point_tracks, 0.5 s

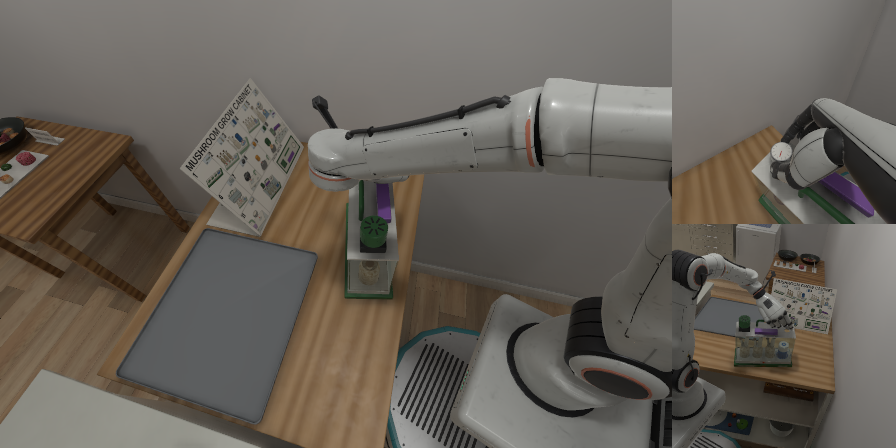R 85 -160 750, -13 2 99, 94 -31 13, 21, tips 22 41 177, 22 102 178, 9 64 89, -14 61 79, -31 60 72. Base. Camera 791, -4 -57 -82
0: (383.1, 145.7, 0.631)
1: (361.6, 161.1, 0.748)
2: (376.8, 156.4, 0.753)
3: (0.022, 0.041, 0.177)
4: (0.022, 0.102, 0.178)
5: (0.009, 0.064, 0.089)
6: (-0.014, 0.061, 0.079)
7: (-0.031, 0.060, 0.072)
base: (0.000, 0.000, 0.000)

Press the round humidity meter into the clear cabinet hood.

0: (380.3, 151.9, 0.643)
1: (363.0, 165.5, 0.760)
2: (372.5, 162.4, 0.763)
3: (0.023, 0.055, 0.173)
4: (0.023, 0.087, 0.175)
6: (-0.015, 0.061, 0.079)
